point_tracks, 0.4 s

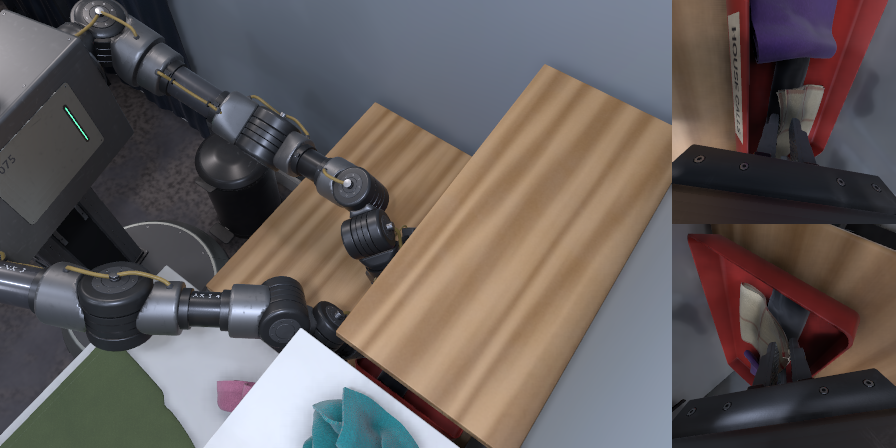R 109 227 1001, 63 29 72, -77 24 59, 16. L 154 172 1029, 48 74 47, 54 17 -82, 16. Base. Camera 1842, -3 -47 -88
0: (355.0, 338.7, 0.914)
1: (403.4, 346.5, 0.990)
2: (386.7, 348.6, 1.012)
10: (389.8, 269.8, 0.972)
11: (424.2, 317.8, 1.014)
12: (411.2, 311.9, 1.044)
base: (0.000, 0.000, 0.000)

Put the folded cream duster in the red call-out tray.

0: (349.2, 336.8, 0.907)
1: (398.4, 344.7, 0.983)
2: (381.6, 346.8, 1.004)
10: (385.9, 264.8, 0.968)
11: (420.4, 313.1, 1.010)
12: (407.5, 307.2, 1.040)
